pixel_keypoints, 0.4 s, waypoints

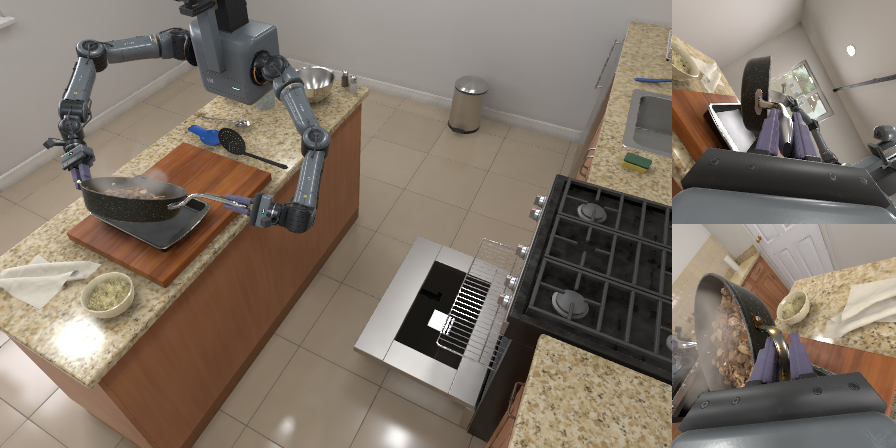R -816 -128 1503, 35 89 -29, -87 43 24, 19. L -315 -66 1378, -97 -25 0, 25 -96 -15, 18. Base. Camera 2130, -2 -70 -72

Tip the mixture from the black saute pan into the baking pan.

R243395496245434482240438477 L430487486393463490390472483 B500500500
